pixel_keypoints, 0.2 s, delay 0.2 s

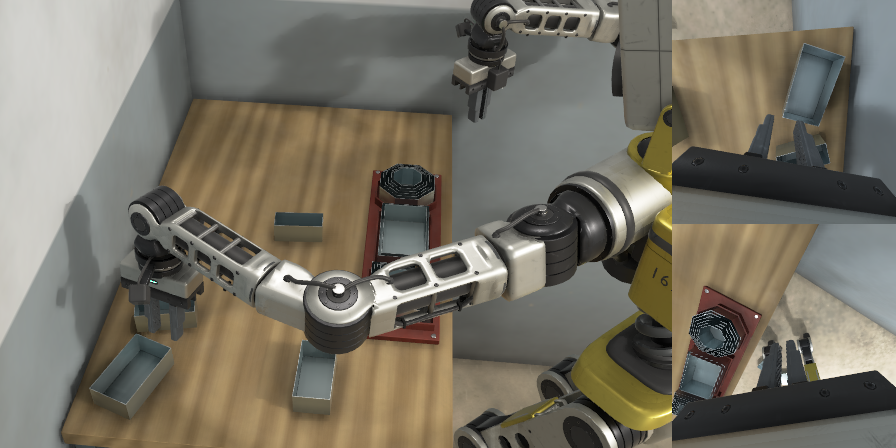R 265 -208 1569, -1 73 68, 81 -39 44, 9. L -256 155 1261, -6 81 58, -92 -27 29, 28. Base. Camera 1065, 1 -73 -68

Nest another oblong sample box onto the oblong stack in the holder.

R648251500633338500646330501 L288591489279677488306695487 B500500500
